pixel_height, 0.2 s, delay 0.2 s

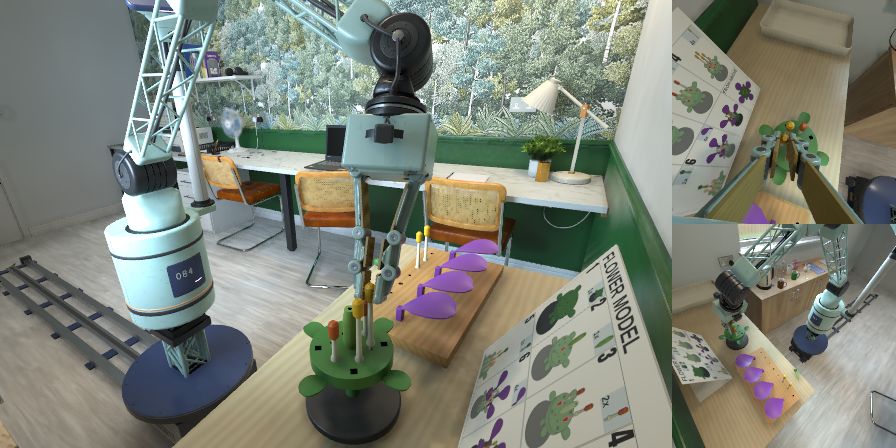R 41 268 429, -17 91 -38, -91 0 42, 14. Camera 493, -2 37 93, 100 4 0

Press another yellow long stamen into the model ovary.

R371292212500500500486
